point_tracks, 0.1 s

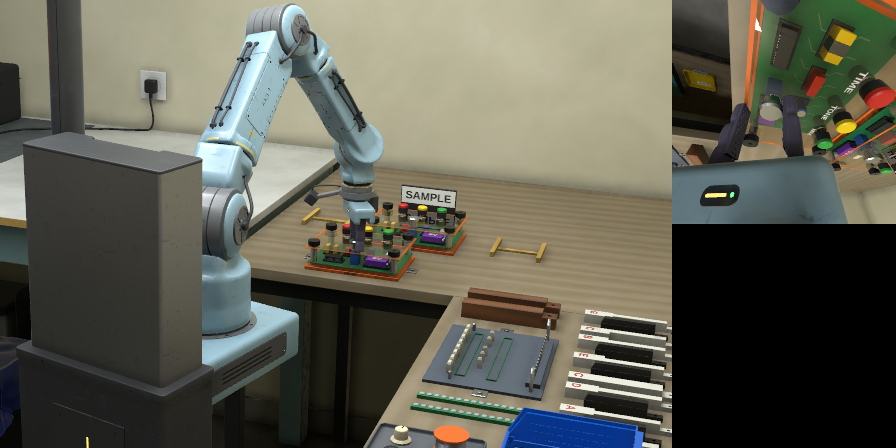R 38 30 2303, -4 95 29, -22 -30 93, 40. Base. Camera 775, 4 -95 -30
0: (356.2, 181.5, 2.267)
1: (356.9, 242.4, 2.275)
2: (350.1, 233.4, 2.331)
base: (0.000, 0.000, 0.000)

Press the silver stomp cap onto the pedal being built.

0: (356.2, 172.7, 2.263)
1: (357.0, 233.8, 2.270)
2: (350.1, 225.0, 2.326)
